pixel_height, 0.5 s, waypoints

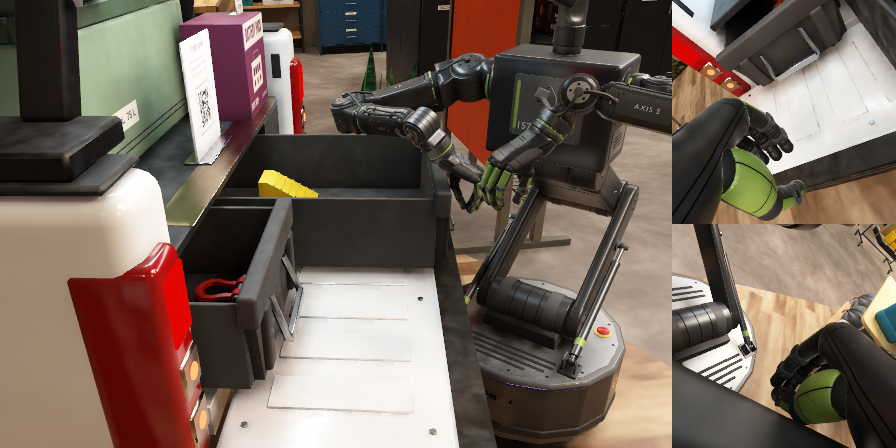R 287 577 1226, 2 100 -1, 99 -2 -14, 0, tips 14 44 123, 21 56 125, 4 56 125, -13 57 121, -27 58 109. L 306 456 991, -1 100 0, 99 0 12, 30, tips 15 -24 124, 21 -69 125, 4 -68 125, -13 -70 122, -28 -72 109. Camera 721, -1 45 89, 100 3 0

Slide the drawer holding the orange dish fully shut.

R421202139493542495508t502488502i500500500m500500500r500500500l500500500 L502197265500500500501t500500500m500500500l499500500
